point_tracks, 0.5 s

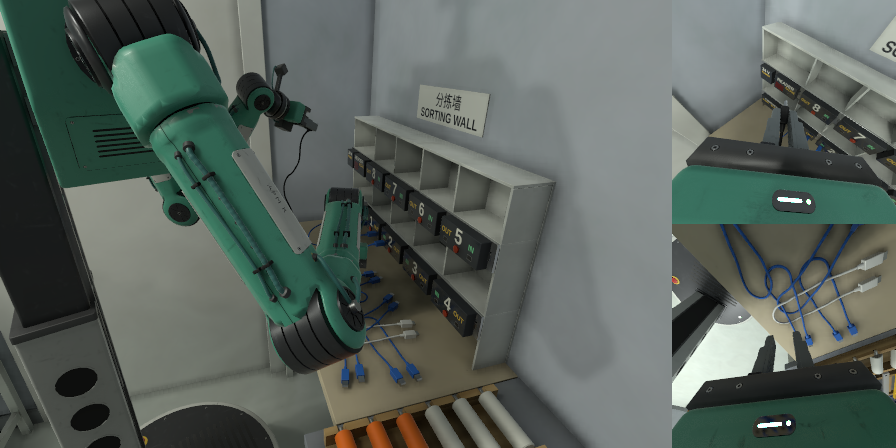R 9 161 822, -4 98 18, 99 6 -9, 26. L -71 -273 1010, 56 15 82, 77 27 -57, 12. Base. Camera 605, 1 -91 -42
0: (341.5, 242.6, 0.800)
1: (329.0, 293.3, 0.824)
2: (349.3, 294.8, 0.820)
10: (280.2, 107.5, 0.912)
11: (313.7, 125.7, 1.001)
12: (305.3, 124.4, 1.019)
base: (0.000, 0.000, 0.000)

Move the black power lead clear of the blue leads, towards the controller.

0: (341.5, 242.6, 0.801)
1: (329.0, 293.3, 0.824)
2: (349.4, 294.8, 0.820)
10: (282.5, 119.3, 0.946)
11: (313.2, 135.5, 1.038)
12: (308.1, 134.6, 1.050)
